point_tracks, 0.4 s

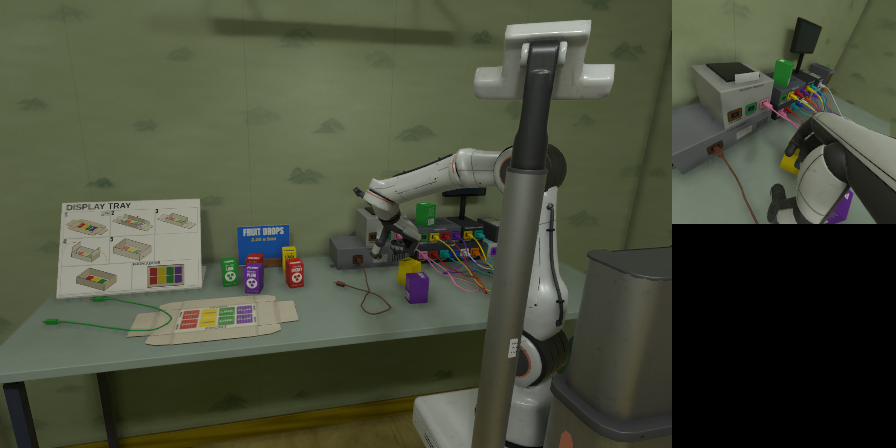R 165 103 1325, -22 82 52, 81 -15 57, 34, tips 22 28 161, 22 105 162, 8 62 105, -14 57 93, -31 56 85. Base. Camera 1391, 1 -96 -27
0: (396.9, 224.3, 1.262)
1: (379.8, 256.3, 1.310)
2: (392.0, 253.1, 1.340)
3: (0.022, 0.028, 0.161)
4: (0.022, 0.105, 0.162)
5: (0.008, 0.062, 0.105)
6: (-0.014, 0.057, 0.093)
7: (-0.031, 0.056, 0.085)
base: (0.000, 0.000, 0.000)

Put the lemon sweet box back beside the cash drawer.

0: (418.9, 223.9, 1.273)
1: (401.8, 255.8, 1.322)
2: (413.8, 252.7, 1.350)
5: (0.009, 0.062, 0.105)
7: (-0.030, 0.056, 0.084)
